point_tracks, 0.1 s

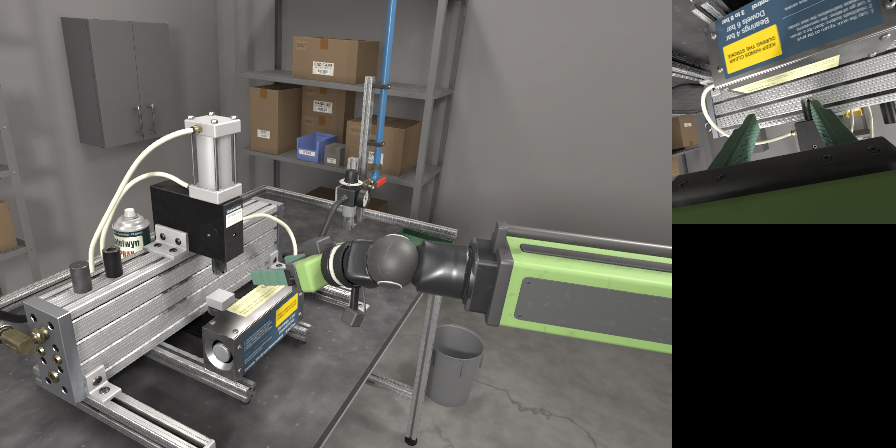R -106 80 807, -72 11 68, -64 26 -72, 69. Camera 574, 6 -92 -39
0: (322.9, 265.4, 0.725)
1: (292.8, 260.5, 0.839)
2: (255.3, 277.3, 0.775)

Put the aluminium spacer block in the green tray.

0: (322.6, 273.1, 0.730)
1: (292.6, 266.9, 0.844)
2: (255.4, 284.1, 0.780)
